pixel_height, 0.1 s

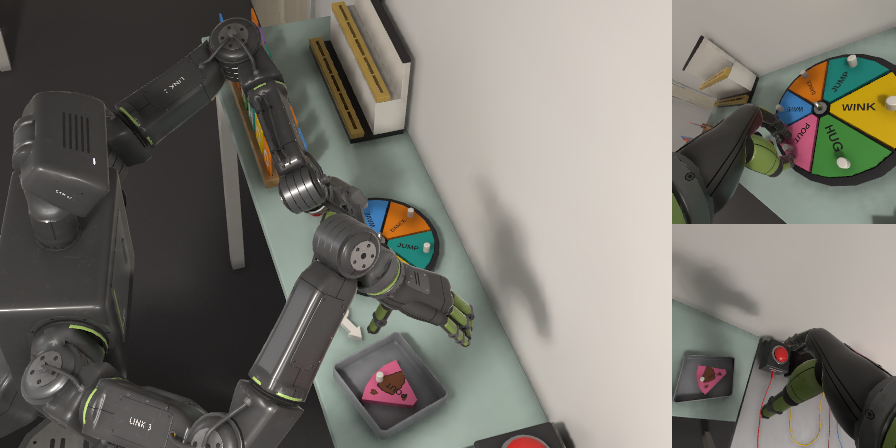R 138 1156 811, 0 100 0, 100 0 7, 96, tips 15 -12 123, 21 106 124, 4 106 125, -13 107 122, -28 104 102. L 30 1436 1223, -7 100 5, -55 0 -84, 22, tips 15 -28 124, 23 -65 125, 6 -66 125, -10 -40 66, -22 -39 59. Camera 1478, 2 76 65, 100 -2 0

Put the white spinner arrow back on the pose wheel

R416324322 L333223049500500500499t500501499i500500500m500500500r500500500l500500500
